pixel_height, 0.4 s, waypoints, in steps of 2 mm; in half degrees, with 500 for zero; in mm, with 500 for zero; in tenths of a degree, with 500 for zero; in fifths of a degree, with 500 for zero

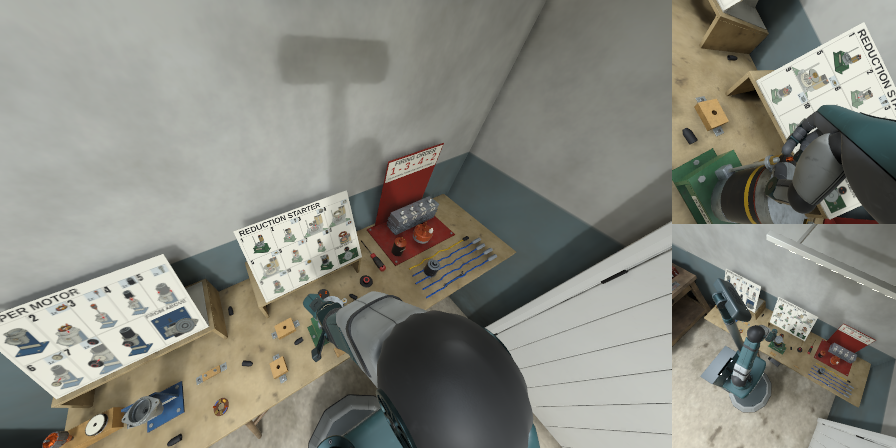R -51 733 247, 15 98 14, -70 0 71, 7, tips 17 31 106, 18 62 108, 6 43 75. Base. Head 62 50. Camera 961, 0 77 64, 100 0 0

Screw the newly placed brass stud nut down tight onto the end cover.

R319312110500500500501t500500500i500499499m500500500 B500500500
